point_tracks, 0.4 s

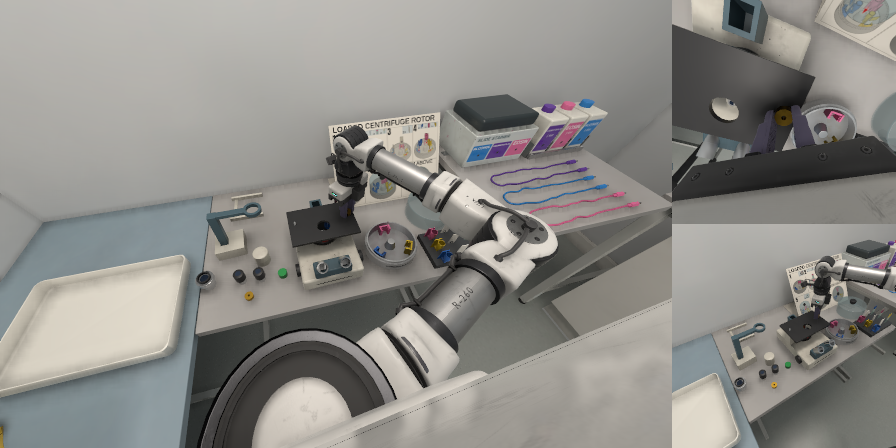R 34 -40 708, 0 64 77, 68 -57 47, 22. Base. Head -17 50. Camera 1446, 0 -64 -77
0: (347.9, 178.7, 0.615)
1: (341.5, 213.6, 0.698)
2: (350.7, 206.0, 0.718)
base: (0.000, 0.000, 0.000)
head: (-0.302, 0.880)

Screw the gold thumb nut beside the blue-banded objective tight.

0: (348.2, 178.7, 0.615)
1: (343.1, 209.8, 0.708)
2: (349.8, 209.8, 0.708)
head: (-0.300, 0.880)
